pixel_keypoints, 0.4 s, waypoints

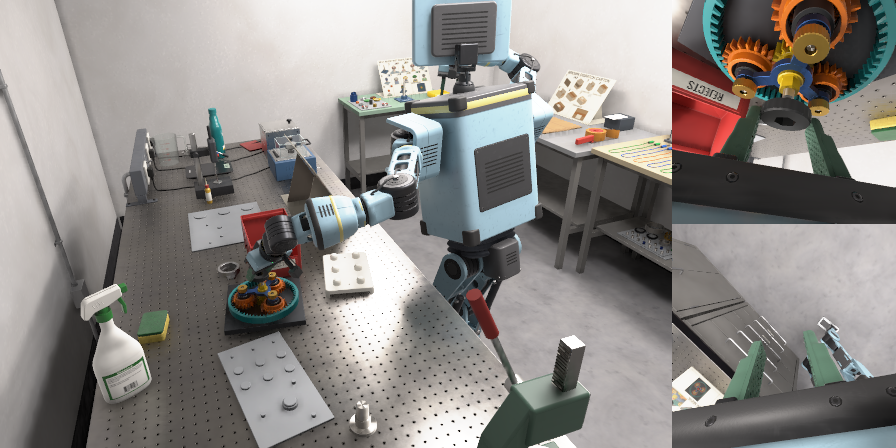R 457 -531 1992, -4 80 60, 98 15 -15, 41. L -210 132 1336, -38 52 77, -73 34 -59, 48. Base. Camera 833, -5 -89 -46

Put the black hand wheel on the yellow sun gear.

R616261500 L435541499414579501432566497 B500500500
